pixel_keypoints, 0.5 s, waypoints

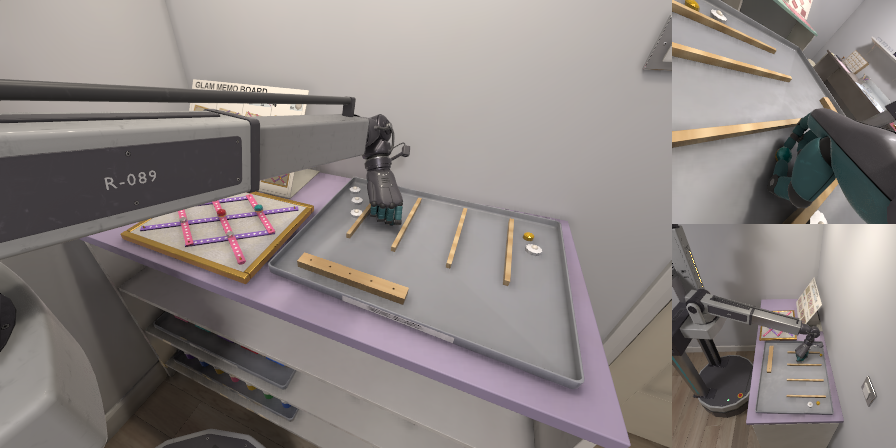R 132 -2 782, 0 81 59, 22 57 -79, 3, tips 18 31 104, 18 64 104, 7 33 80, -8 30 72, -17 31 64. Base. Camera 458, -1 -81 -58

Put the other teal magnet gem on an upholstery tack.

R556428489550488487552494494t500503498i501496498m500499493r500499493l501499496 B500500500
